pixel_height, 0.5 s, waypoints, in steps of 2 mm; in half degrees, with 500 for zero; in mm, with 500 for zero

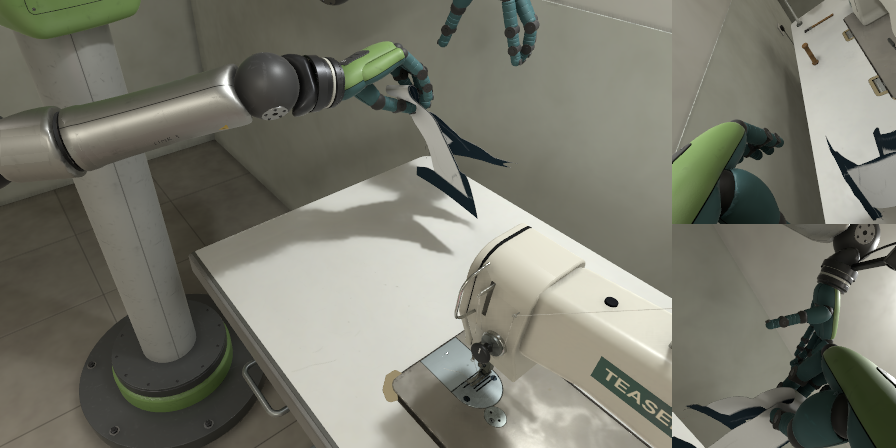R 105 295 630, 72 67 16, 47 -65 60, 0, tips 15 42 123, 22 55 125, 4 54 125, -12 49 122, -28 51 109. L 213 247 717, 0 100 0, -80 0 60, 96, tips 15 12 123, 21 -106 124, 4 -106 125, -13 -107 122, -28 -104 102. Camera 1279, 0 63 78, 100 0 0

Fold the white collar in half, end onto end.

R387136471509494484500t500506498i499494498m500497499r500500500l500500500 L479046516
